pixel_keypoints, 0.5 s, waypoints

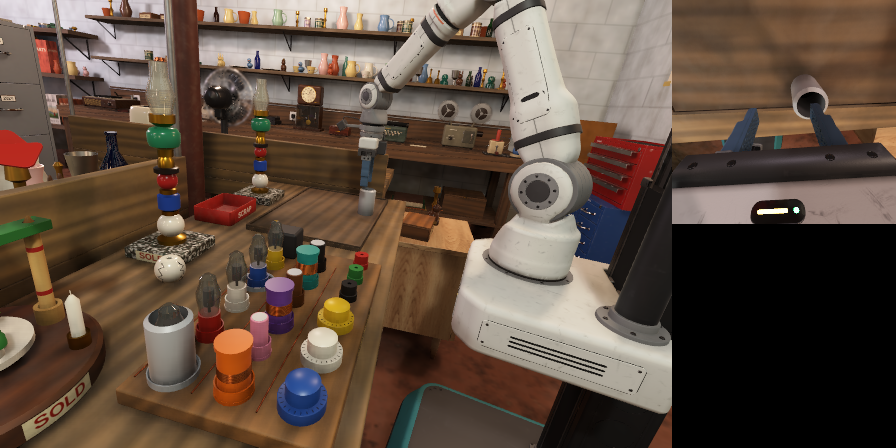R 87 -127 996, -8 94 34, 24 -31 92, 61. Camera 340, 9 -93 -35

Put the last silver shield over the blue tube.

R536372534530438535533430532
